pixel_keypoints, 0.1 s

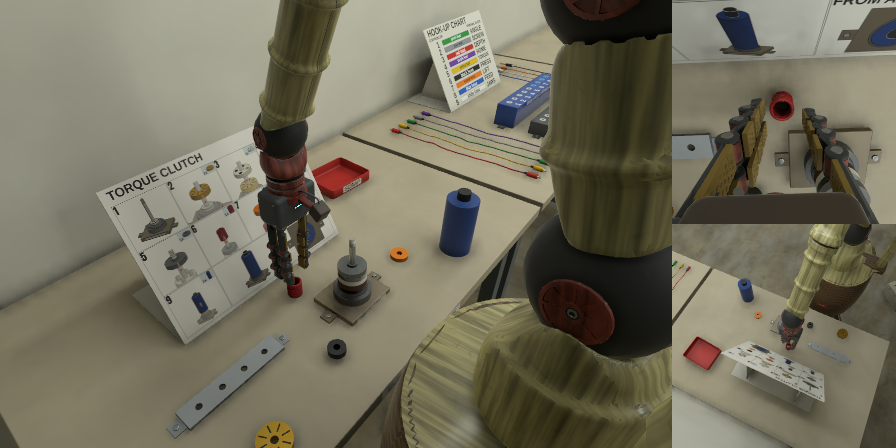R -81 79 836, 1 80 60, 65 -46 60, 39. Base. Camera 638, -2 -80 -60

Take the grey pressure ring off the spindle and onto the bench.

R456450459443551448479513476 B500500500
